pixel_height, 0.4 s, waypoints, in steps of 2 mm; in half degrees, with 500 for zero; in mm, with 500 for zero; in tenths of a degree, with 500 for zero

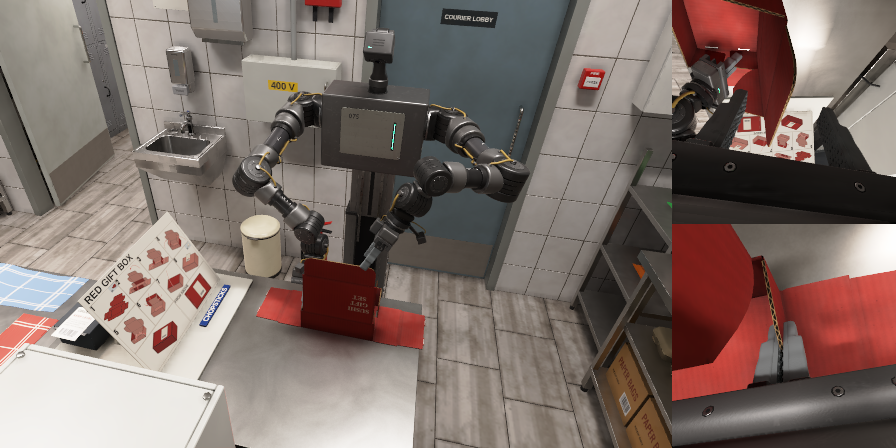R -62 1013 995, -11 83 -55, -98 0 20, 2. L 112 739 909, -51 85 -13, -21 -26 -94, 70. Base. Camera 1930, 2 57 82, 100 -4 0

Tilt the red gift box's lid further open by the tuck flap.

R304306457501500500498 L365260593499500500500 B500500500
